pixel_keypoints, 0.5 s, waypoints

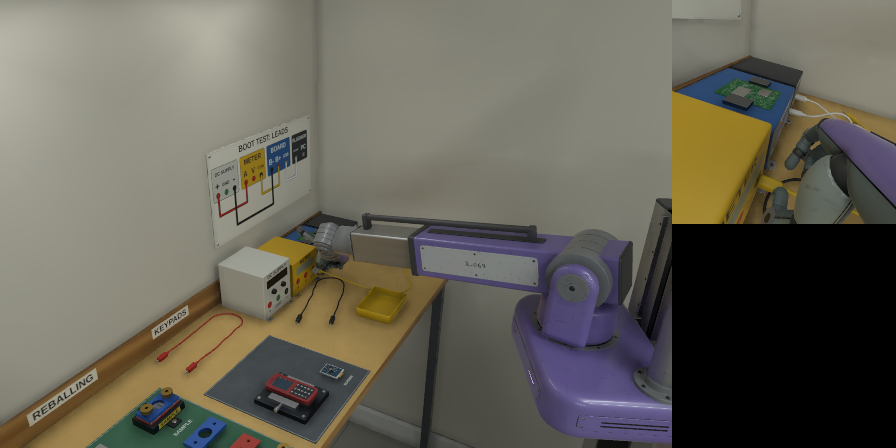R -44 134 1637, -37 72 59, 53 -35 77, 7, tips 18 29 104, 18 67 105, 7 35 82, -9 31 76, -18 31 65. Base. Camera 845, 0 -91 -41

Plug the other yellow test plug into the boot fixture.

R532495509514539512523534513t499500500i500500500m499502504r500500502l500501506
